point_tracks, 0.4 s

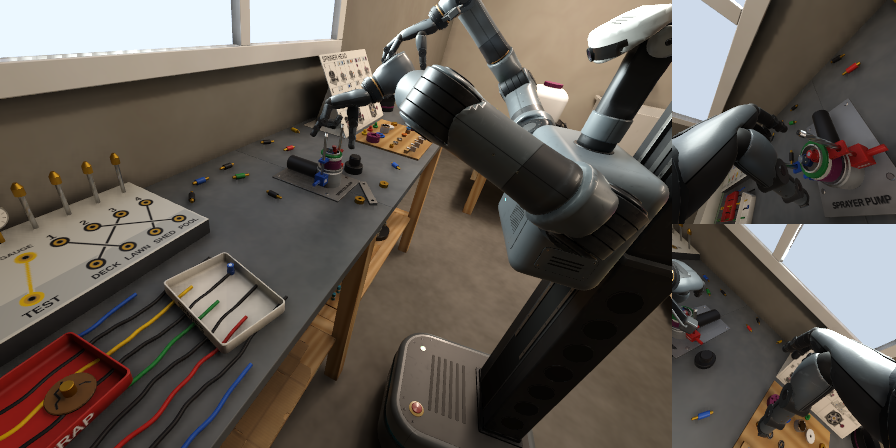R 205 -470 981, -13 81 57, -94 -28 18, 96, tips 17 -13 122, 29 106 123, 6 107 125, -18 107 121. L -10 -227 851, -31 91 27, 94 33 -1, 62, tips 17 8 123, 28 -97 126, 6 -44 75, -13 -40 67. Base. Camera 442, 13 -81 -57
0: (413.9, 19.9, 0.913)
1: (422.4, 70.2, 0.970)
2: (384.4, 62.8, 0.991)
3: (0.017, -0.013, 0.122)
4: (0.029, 0.106, 0.123)
5: (0.006, 0.107, 0.125)
6: (-0.018, 0.107, 0.121)
10: (345.9, 88.9, 0.819)
11: (345.9, 141.1, 0.851)
12: (316.1, 130.7, 0.852)
13: (0.017, 0.008, 0.123)
14: (0.028, -0.097, 0.126)
15: (0.006, -0.044, 0.075)
16: (-0.013, -0.040, 0.067)
base: (0.000, 0.000, 0.000)

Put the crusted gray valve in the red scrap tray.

0: (413.9, 19.9, 0.913)
1: (422.4, 70.3, 0.970)
2: (384.4, 62.9, 0.991)
10: (345.5, 91.1, 0.823)
11: (340.9, 141.3, 0.854)
12: (320.5, 134.3, 0.855)
13: (0.017, -0.013, 0.124)
14: (0.027, -0.081, 0.125)
16: (-0.013, -0.040, 0.066)
